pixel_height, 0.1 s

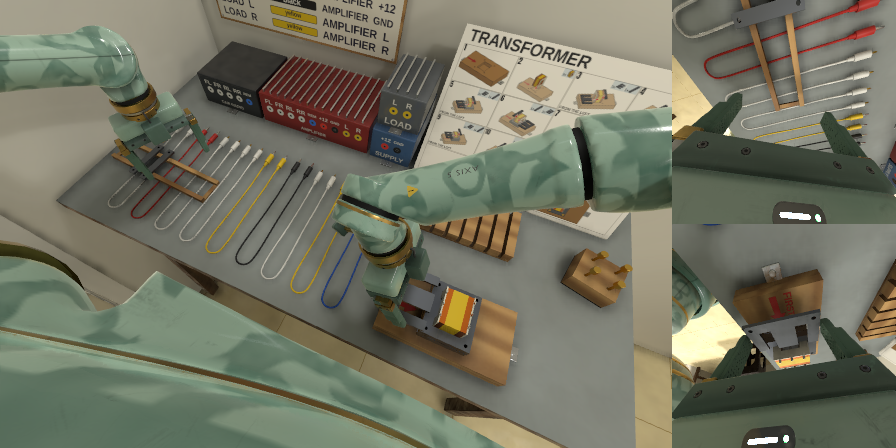R 118 492 164, 38 91 -17, 42 0 91, 96. L -325 481 437, 6 100 -3, 81 -3 59, 110. Base. Head 25 60. Camera 575, 0 86 51, 100 0 0

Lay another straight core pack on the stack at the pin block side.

R408289084500500500489 L160151086501472505500 B500500500 E501500
